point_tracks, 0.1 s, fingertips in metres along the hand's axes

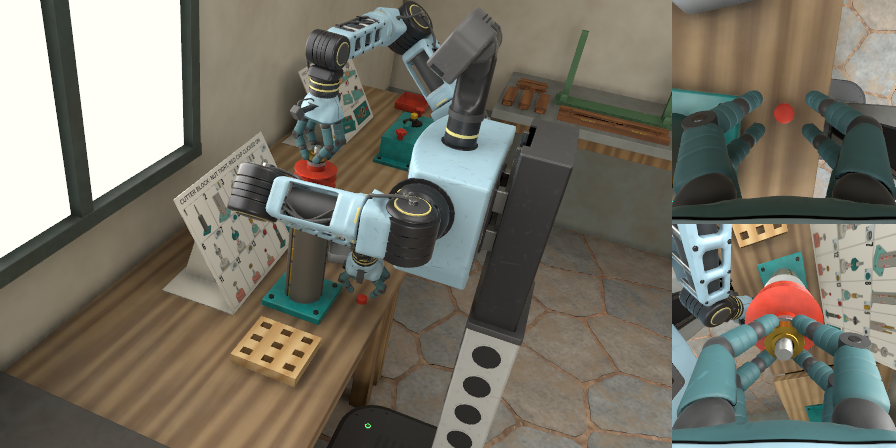R -39 -148 1286, -11 84 53, -80 -39 46, 11, tips 20 -12 130, 19 15 130, -19 15 130, -19 -15 130. L 68 146 1478, 2 56 83, 96 23 -18, 39, tips 19 27 131, 19 -27 131, -19 -28 131, -19 27 131. Base. Camera 954, 11 -84 -53
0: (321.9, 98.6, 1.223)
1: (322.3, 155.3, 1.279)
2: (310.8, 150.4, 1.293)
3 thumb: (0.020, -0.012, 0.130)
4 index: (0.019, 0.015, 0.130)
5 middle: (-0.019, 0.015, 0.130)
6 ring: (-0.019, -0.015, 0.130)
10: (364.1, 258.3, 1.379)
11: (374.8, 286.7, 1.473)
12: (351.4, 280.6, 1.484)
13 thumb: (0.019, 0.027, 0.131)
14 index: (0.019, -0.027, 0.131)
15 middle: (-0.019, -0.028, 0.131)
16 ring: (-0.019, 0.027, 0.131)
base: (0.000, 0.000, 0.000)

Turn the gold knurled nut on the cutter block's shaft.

0: (321.9, 98.3, 1.223)
1: (319.4, 154.5, 1.280)
2: (313.5, 150.8, 1.292)
3 thumb: (0.018, 0.008, 0.119)
4 index: (0.019, -0.016, 0.112)
5 middle: (-0.019, -0.017, 0.112)
6 ring: (-0.019, 0.018, 0.111)
10: (364.2, 258.2, 1.379)
11: (374.9, 286.7, 1.473)
12: (351.4, 280.5, 1.484)
13 thumb: (0.019, 0.028, 0.131)
16 ring: (-0.019, 0.028, 0.131)
